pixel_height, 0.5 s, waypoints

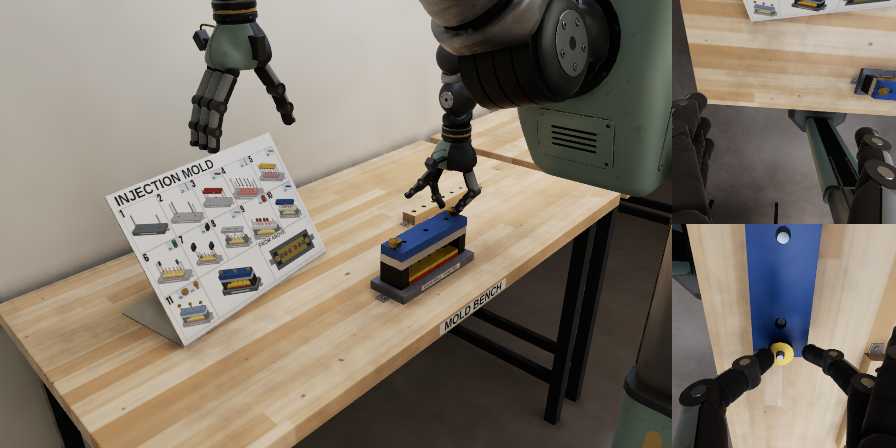R 230 523 1123, 0 100 0, -77 0 64, 24, tips 0 -18 142, 23 96 134, 0 24 147, -23 97 134. L -138 243 814, 0 100 0, 73 0 69, 126, tips 0 76 145, 23 -74 147, 0 -74 147, -23 -74 147. Base. Camera 655, -2 45 89, 100 4 0

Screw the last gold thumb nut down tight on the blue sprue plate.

R453205128500500500507t500492503i500505495m500499500r500506496 L247125413500500500500 B500500500
